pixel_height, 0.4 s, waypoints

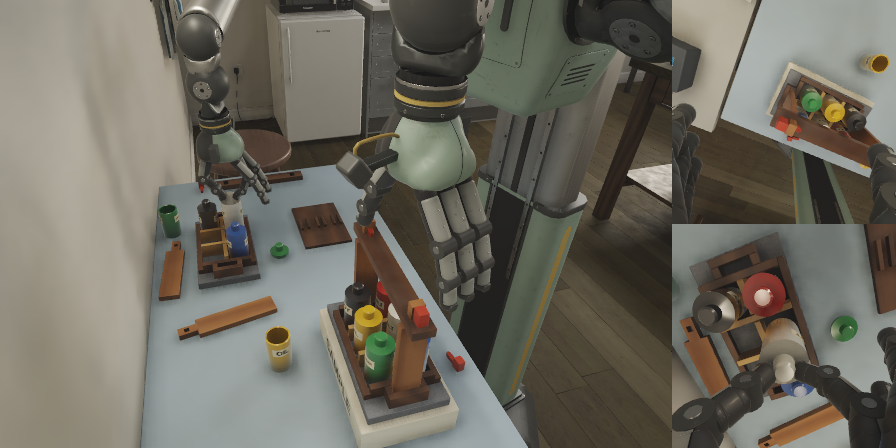R -223 503 838, 3 100 3, 100 -3 1, 11, tips 0 -15 145, 23 78 146, 0 14 146, -23 78 145. L 78 292 382, 0 100 -1, -58 0 81, 126, tips 0 76 145, 23 -74 147, 0 -74 147, -23 -74 147. Base. Camera 657, 0 57 82, 100 0 0

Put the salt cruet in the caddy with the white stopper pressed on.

R228194149500500500490t500521490i500500500m500467481r500500500 L410245365 B500500500
